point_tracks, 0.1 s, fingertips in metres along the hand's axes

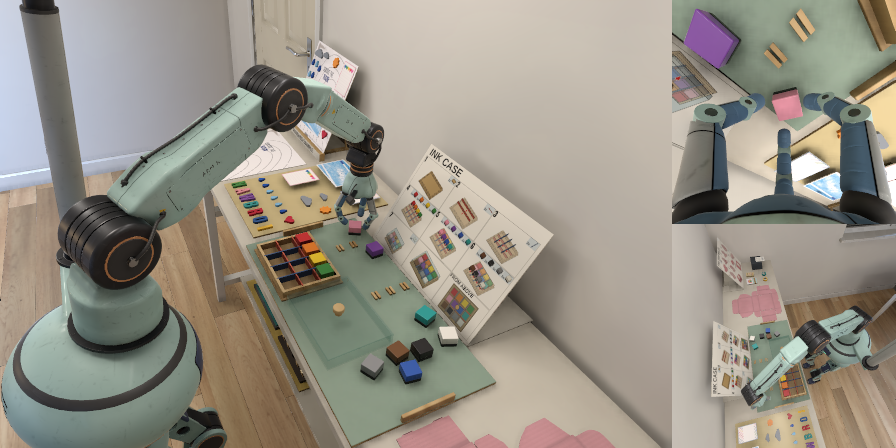R 59 -14 1347, -4 81 59, -66 -47 59, 51, tips 0 -33 147, 29 17 147, -29 17 147. Base. Camera 836, 4 -81 -59
0: (359.5, 180.3, 1.276)
1: (365.3, 223.9, 1.326)
2: (347.6, 212.0, 1.368)
3 thumb: (0.000, -0.033, 0.147)
4 index: (0.029, 0.017, 0.147)
5 middle: (-0.029, 0.017, 0.147)
base: (0.000, 0.000, 0.000)

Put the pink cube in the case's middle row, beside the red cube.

0: (359.2, 180.7, 1.276)
1: (365.1, 224.2, 1.326)
2: (347.6, 212.3, 1.367)
4 index: (0.028, 0.017, 0.147)
